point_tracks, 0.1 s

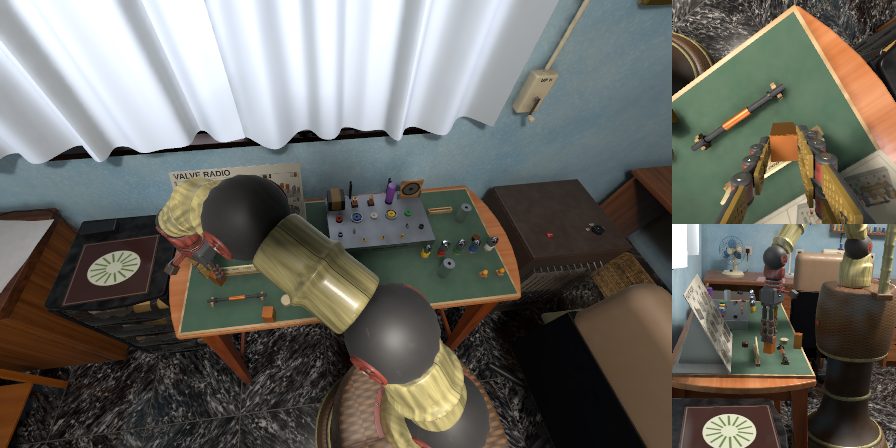R -383 152 924, -2 57 82, -91 -35 23, 31. Base. Camera 958, 1 -58 -82
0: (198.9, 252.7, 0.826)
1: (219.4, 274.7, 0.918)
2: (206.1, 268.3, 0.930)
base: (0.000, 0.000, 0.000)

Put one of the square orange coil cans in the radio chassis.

0: (210.4, 243.9, 0.819)
1: (228.8, 266.5, 0.912)
2: (217.4, 261.7, 0.921)
